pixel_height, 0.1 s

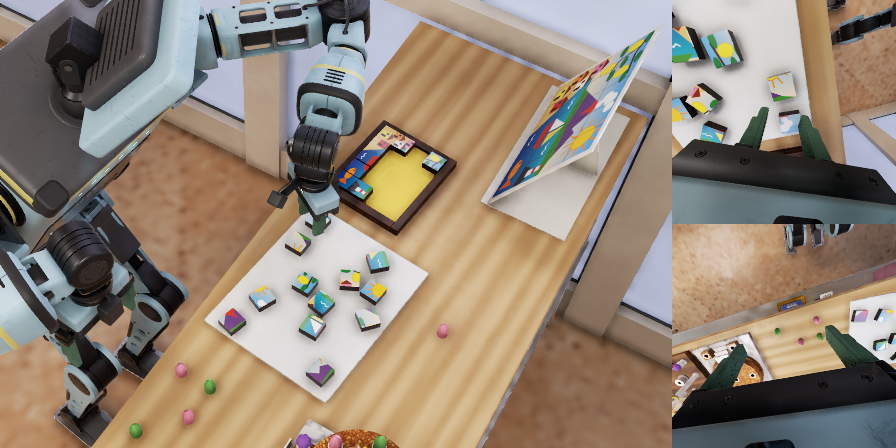R -291 1356 753, 0 100 0, 57 0 82, 110. L 28 1515 1086, -1 100 1, -48 -1 88, 43. Base. Camera 1579, 4 81 58, 100 -5 0

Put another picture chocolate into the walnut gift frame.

R101329224500500500500 L302227056500464500500 B500500500
